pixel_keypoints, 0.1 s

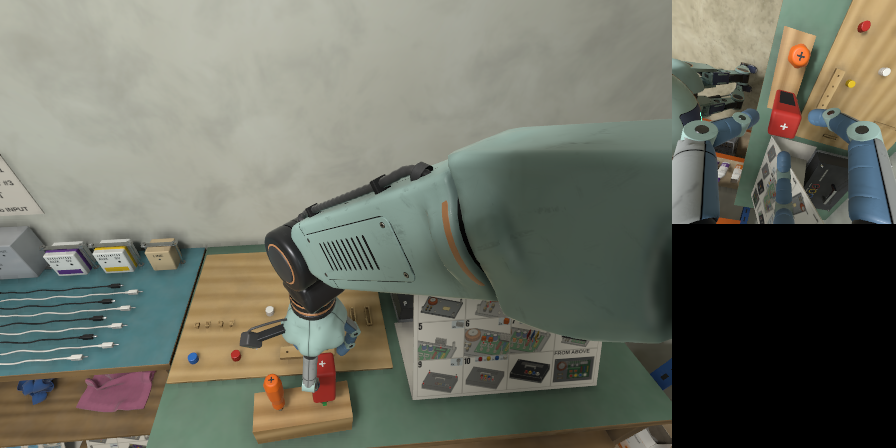R -28 216 528, 1 76 65, 13 -65 75, 63, tips 0 -40 147, 34 20 146, -34 20 146. Base. Camera 762, 0 -75 -66

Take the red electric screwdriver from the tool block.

R480646540478746533487671535t500500500i500500500m500500500 B500500500
